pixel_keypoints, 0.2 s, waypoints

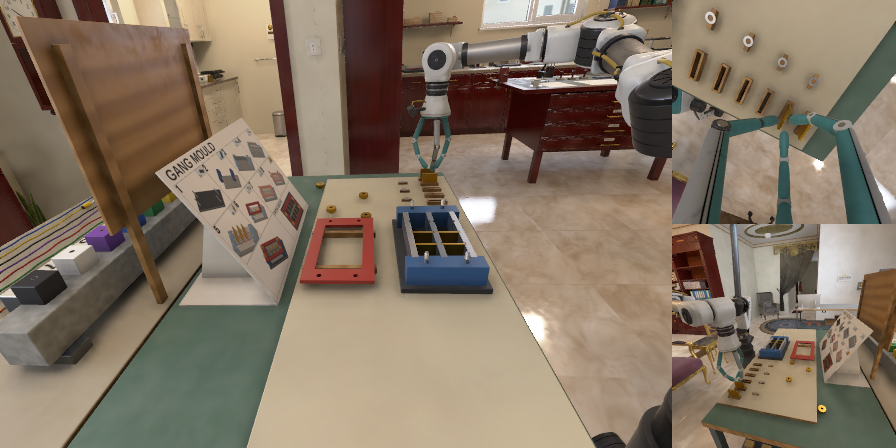R 290 -178 1012, 6 88 47, 9 -47 88, 20, tips 0 -17 199, 14 8 199, -14 9 200. Base. Camera 417, -6 -88 -47

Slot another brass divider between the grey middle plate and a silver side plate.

R597355506595419502592410510t500500500i501500500m500500500 B500500500
